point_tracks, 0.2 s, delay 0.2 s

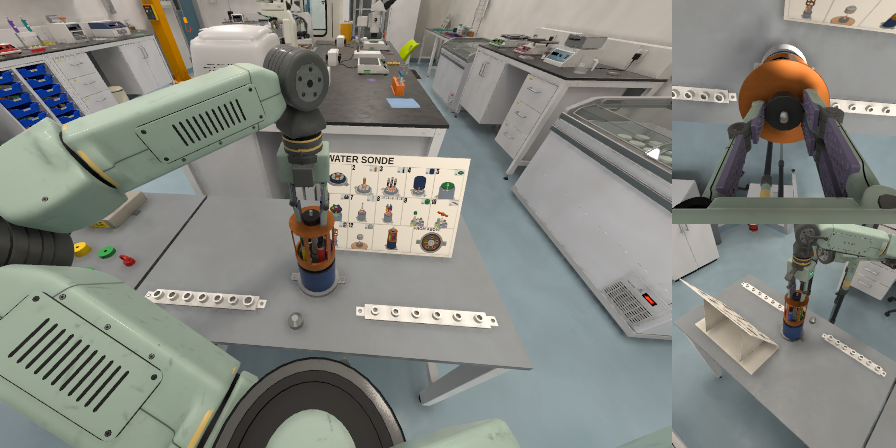R -53 -23 476, 0 71 71, 100 -1 0, 38. Base. Camera 581, 0 -71 -71
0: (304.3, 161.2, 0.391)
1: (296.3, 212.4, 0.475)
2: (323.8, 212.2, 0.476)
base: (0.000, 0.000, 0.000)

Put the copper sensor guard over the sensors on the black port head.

0: (304.7, 164.9, 0.396)
1: (305.7, 214.9, 0.480)
2: (315.0, 214.8, 0.480)
